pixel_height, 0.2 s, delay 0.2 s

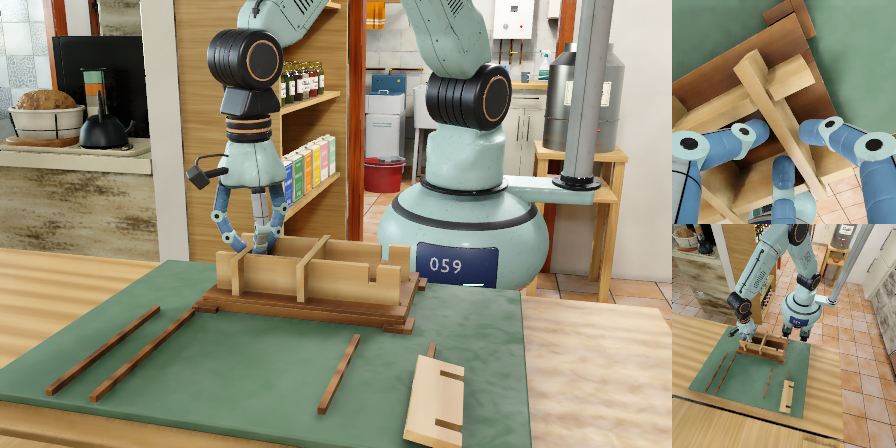R -112 273 857, 1 100 6, -33 -5 94, 26, tips 0 -22 146, 18 11 146, -18 10 146. Base. Camera 358, 0 27 96, 100 0 0

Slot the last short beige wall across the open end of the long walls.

R269232112500484502513t500494500i506503500m493505500 B500500500
